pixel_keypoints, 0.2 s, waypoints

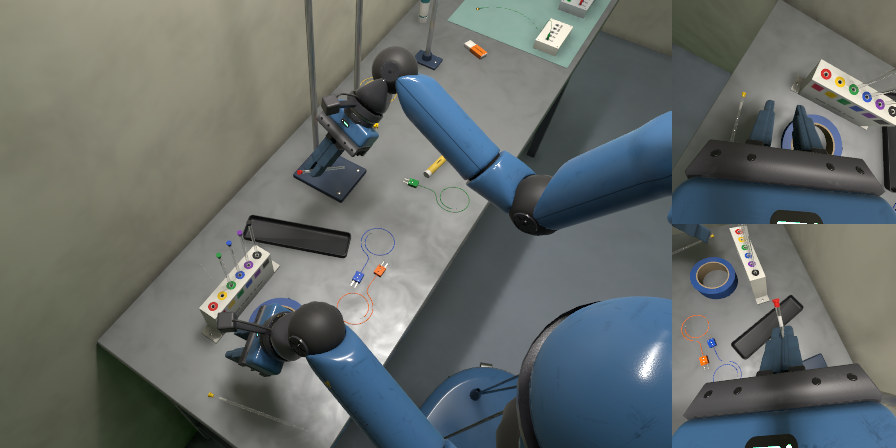R -37 -102 1012, -60 67 44, -65 -72 22, 4. L -155 197 906, -58 26 77, 28 -83 49, 28. Base. Camera 946, -1 -54 -84

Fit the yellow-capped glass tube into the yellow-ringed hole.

R486369460439447437430427440 L413694468402695483393739482 B500500500
